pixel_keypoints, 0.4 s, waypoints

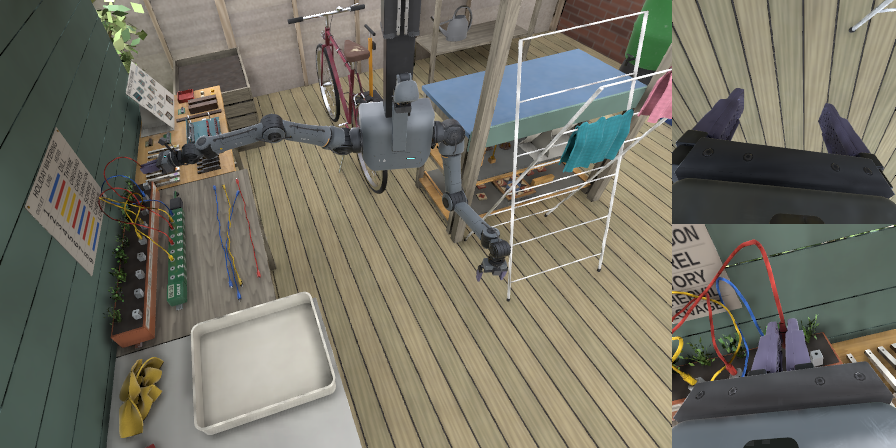R -809 -234 1607, -96 29 6, -17 -72 67, 12. L 719 249 1776, 9 67 73, 100 -7 -5, 94. Base. Camera 1976, -9 -67 -74

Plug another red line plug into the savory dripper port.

R335416550308427547308423541 L657555500 B500500500
